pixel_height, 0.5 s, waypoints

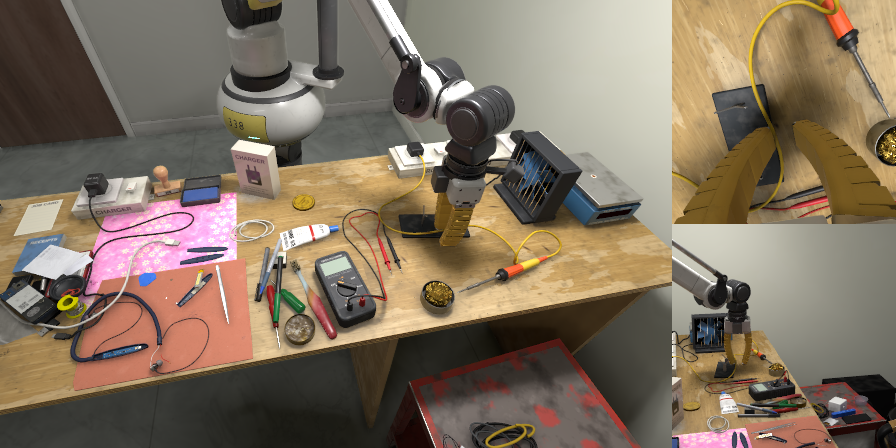R 218 521 467, 3 100 0, 2 -1 -100, 23. Camera 548, 0 72 69, 100 0 0

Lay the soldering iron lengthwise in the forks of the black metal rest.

R496236075498472479513
